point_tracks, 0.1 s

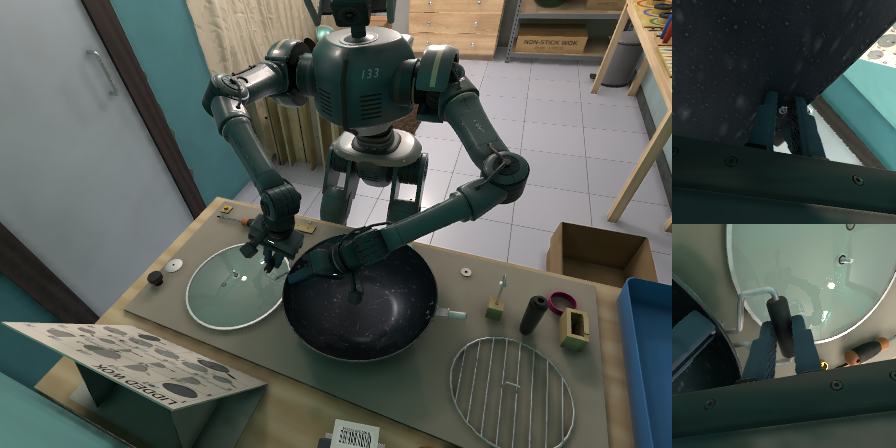R -149 86 853, -20 61 77, -90 -42 10, 17. L -89 127 828, -77 39 51, -61 -19 -77, 15. Base. Camera 748, -10 -71 -69
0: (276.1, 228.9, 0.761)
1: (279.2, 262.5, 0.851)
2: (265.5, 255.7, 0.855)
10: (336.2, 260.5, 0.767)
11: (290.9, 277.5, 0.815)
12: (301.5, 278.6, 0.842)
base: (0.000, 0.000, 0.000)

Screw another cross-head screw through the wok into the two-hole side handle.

0: (276.5, 228.7, 0.760)
1: (276.7, 261.0, 0.851)
2: (269.2, 257.3, 0.853)
10: (333.9, 260.8, 0.761)
11: (291.8, 280.7, 0.815)
12: (300.9, 274.8, 0.844)
